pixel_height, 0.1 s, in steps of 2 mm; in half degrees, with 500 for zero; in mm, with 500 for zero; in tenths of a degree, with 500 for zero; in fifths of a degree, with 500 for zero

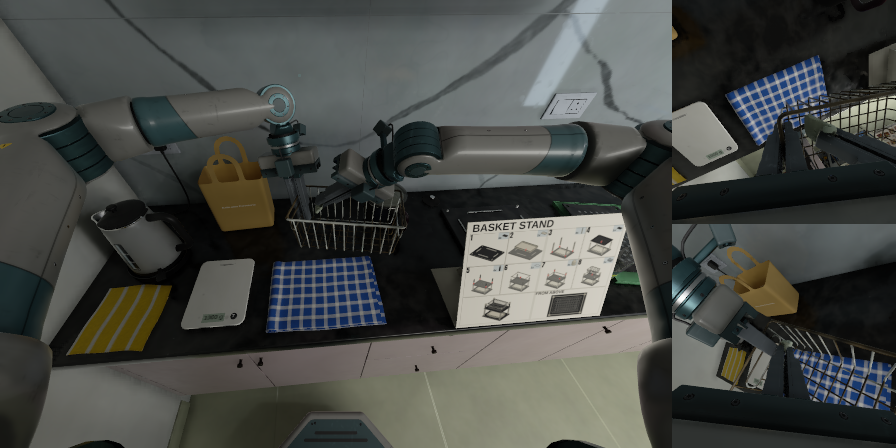R -33 382 445, -63 70 34, 77 63 14, 3. L -81 432 441, 17 95 -27, 97 -20 -11, 5. Base. Head 0 46. Camera 1530, 0 72 69, 100 0 0

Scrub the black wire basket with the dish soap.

R325200582490499504497 L304217548505500497495 B500500500 E499500
